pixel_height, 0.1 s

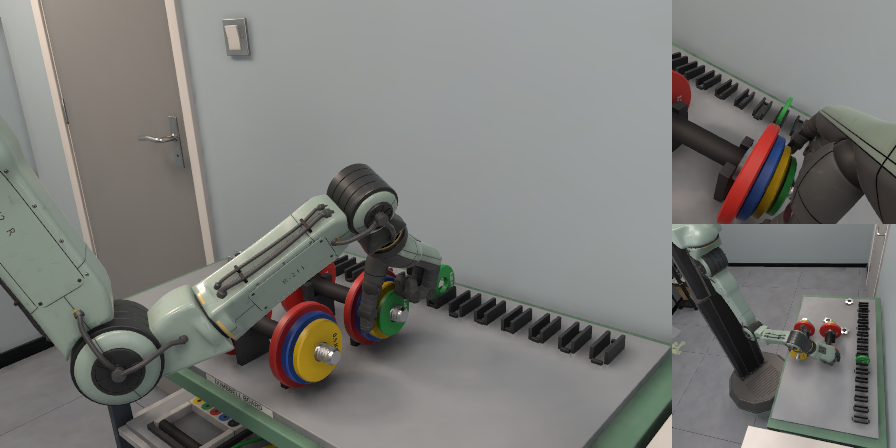R 50 464 913, -15 98 14, 70 0 72, 65, tips 20 -1 148, 20 114 149, 8 53 86, -13 49 77. Base. Camera 554, -3 33 94, 100 8 0

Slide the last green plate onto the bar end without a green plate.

R394303097500500500493t499503501i499494501m500500502r500499501 B500500500
